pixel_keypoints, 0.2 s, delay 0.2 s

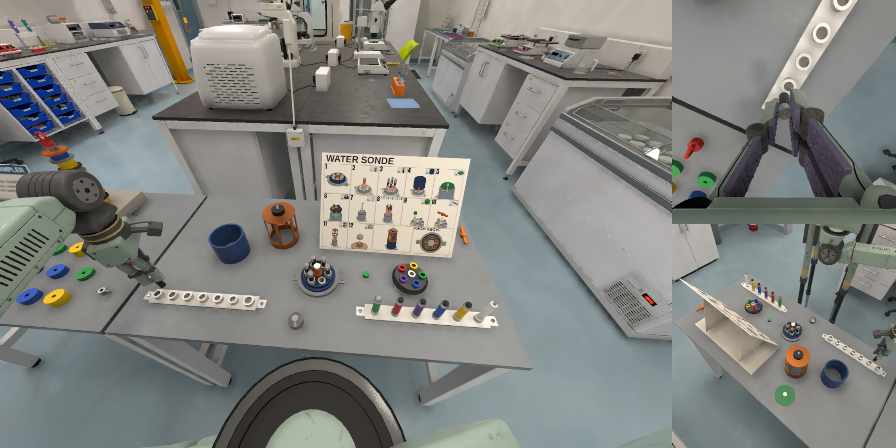R -447 120 541, 0 71 71, 43 64 -63, 12. Base. Camera 581, 0 -71 -71

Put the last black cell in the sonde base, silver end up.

R332517495358561490358570504 B500500500
